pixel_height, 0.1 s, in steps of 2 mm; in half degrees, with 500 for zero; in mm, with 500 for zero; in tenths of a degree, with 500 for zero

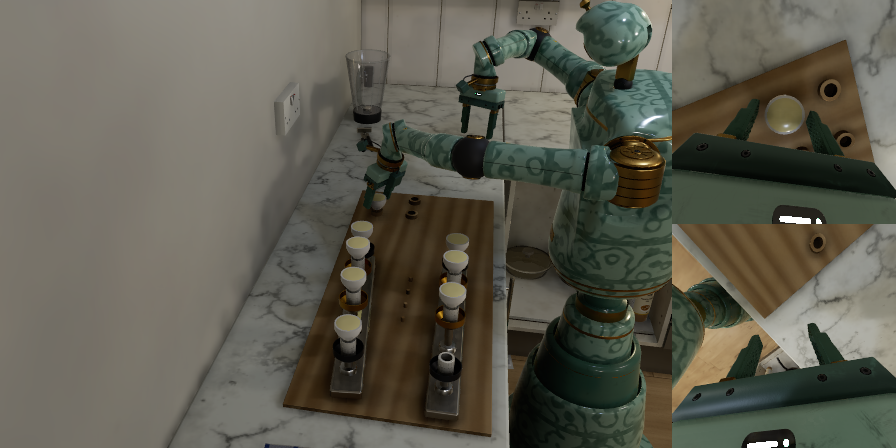R 371 705 1688, -7 99 -8, -78 0 62, 64. L 99 855 1590, -21 95 21, 72 0 69, 67. Base. Camera 1821, -1 51 86, 100 1 0

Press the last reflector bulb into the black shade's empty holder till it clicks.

R476130558 L376198483500500500460 B500500500
